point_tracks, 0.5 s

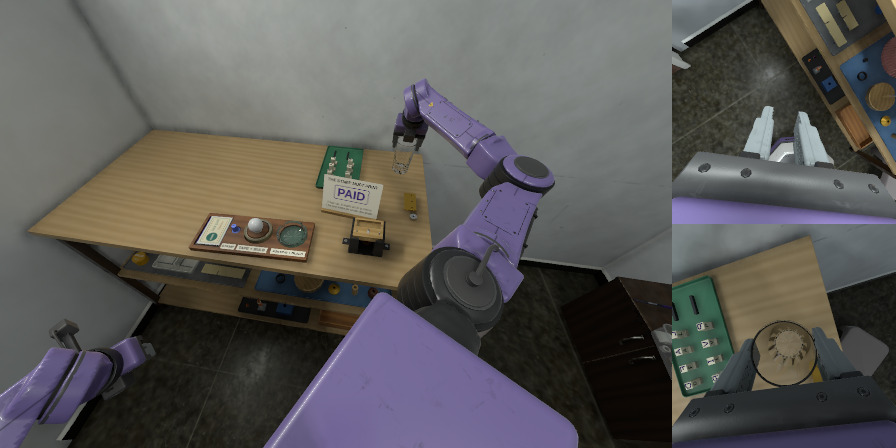R 243 -277 834, 12 26 96, 96 21 -17, 67. L -411 277 500, -25 33 91, 79 -47 39, 28. Base. Head -51 50. Camera 653, 0 -64 -77
0: (411.9, 120.1, 0.719)
1: (392.6, 141.3, 0.841)
2: (418.1, 145.1, 0.826)
10: (100.4, 368.6, 0.391)
11: (149.8, 348.3, 0.510)
12: (124.1, 364.1, 0.491)
base: (0.000, 0.000, 0.000)
head: (-0.888, 0.881)

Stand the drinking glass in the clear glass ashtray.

0: (398.5, 100.4, 0.624)
1: (377.7, 128.6, 0.743)
2: (403.0, 129.9, 0.737)
10: (100.0, 369.0, 0.391)
11: (149.6, 348.5, 0.509)
12: (123.8, 364.3, 0.491)
